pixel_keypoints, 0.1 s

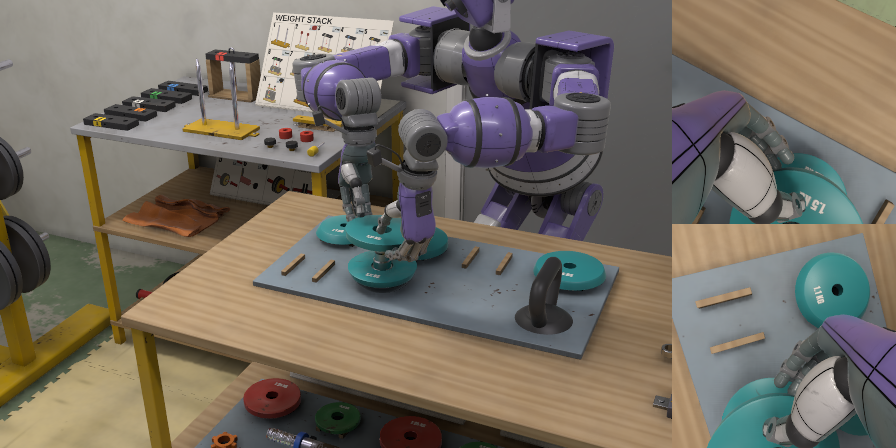R 41 -17 1639, 15 93 -33, -15 35 92, 30, tips 15 24 125, 21 70 126, 4 68 125, -13 70 122. L 92 29 1536, -41 40 82, -41 -88 23, 30, tips 15 -24 125, 21 -69 126, 5 -69 125, -12 -70 122. Base. Camera 831, -4 -90 -43

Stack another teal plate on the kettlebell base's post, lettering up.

R512418502524497505521507497t500500500i500499500m501489496r501483495 L578499510543523510551549513t500500500i500500500m499513495r501516496 B500500500
